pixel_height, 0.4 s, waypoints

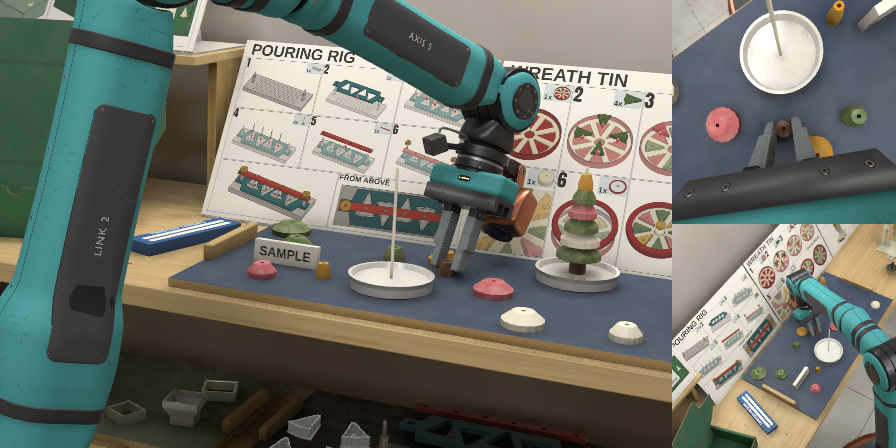R 165 400 1399, -27 92 -29, -74 0 67, 22. Camera 432, 1 25 97, 100 -4 0

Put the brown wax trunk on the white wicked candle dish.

R450245051500501499494
